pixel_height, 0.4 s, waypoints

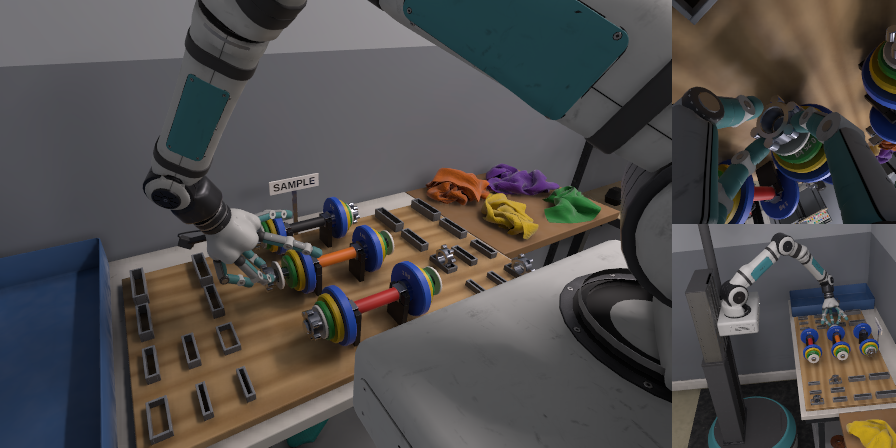R -130 447 607, 42 85 31, 78 -52 36, 158, tips 0 -43 146, 23 -7 150, 69 95 129, -69 94 129, -21 -6 150. Base. Camera 561, 1 50 87, 100 -1 0

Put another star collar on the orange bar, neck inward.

R265268113517500509500i488503495m500500500r500500500l512502495 B500500500
